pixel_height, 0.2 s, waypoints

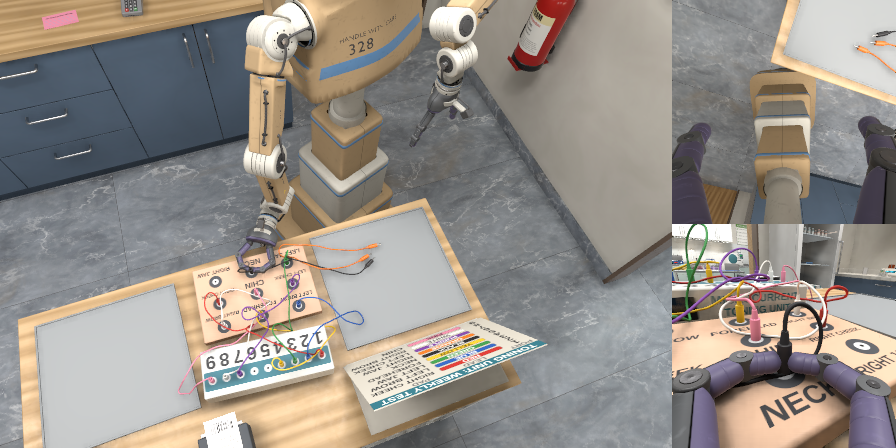R -201 1270 528, -22 4 -97, -98 0 22, 5, tips 0 -11 130, 0 11 131. L 290 962 815, 0 100 0, -76 0 -65, 126, tips 0 75 146, 0 -74 147. Base. Camera 1310, 3 88 48, 100 -3 0

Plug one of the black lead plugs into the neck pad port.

R250271041501500500495t500514491i500478485 L432128348500500500500 B500500500
